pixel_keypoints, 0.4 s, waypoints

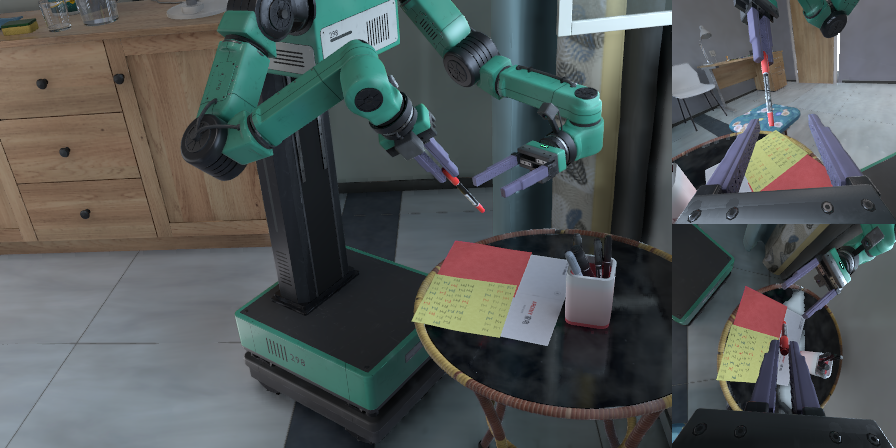R 179 -85 1167, 60 49 63, 80 -38 -47, 12. L 280 -70 1273, -83 43 -35, -50 -31 81, 63. Camera 763, -12 -86 -49

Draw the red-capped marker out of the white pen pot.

R563365503598429502607421507 L702406501639430489674452493
